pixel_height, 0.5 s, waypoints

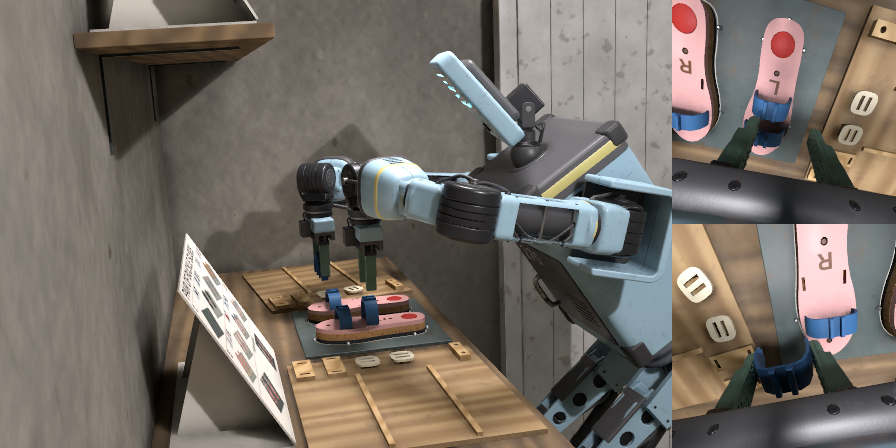R -60 445 1748, 0 100 0, 23 0 -97, 57. L 38 424 1535, -1 100 0, 16 0 -99, 56. Base. Camera 559, -1 19 98, 100 6 0

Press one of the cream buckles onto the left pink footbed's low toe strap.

R354279093500507500492 L365314097501501499500 B500500500
